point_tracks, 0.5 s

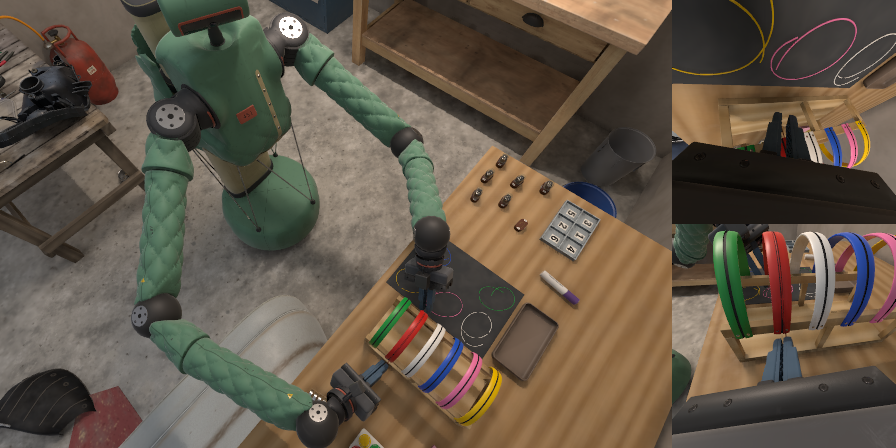R 111 350 834, 72 -30 63, 67 52 -52, 2. L 239 218 903, 3 93 36, 78 20 -59, 8. Base. Camera 1779, -2 -42 -91
0: (346.2, 396.8, 0.759)
1: (377.2, 363.1, 0.840)
2: (383.8, 369.7, 0.828)
10: (428.0, 265.0, 0.861)
11: (430.2, 307.2, 0.895)
12: (420.2, 303.6, 0.912)
base: (0.000, 0.000, 0.000)

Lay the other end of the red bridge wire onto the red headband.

0: (343.4, 399.2, 0.754)
1: (372.2, 362.5, 0.840)
2: (384.4, 374.7, 0.819)
10: (428.6, 261.9, 0.860)
11: (433.0, 305.0, 0.891)
12: (418.7, 300.0, 0.914)
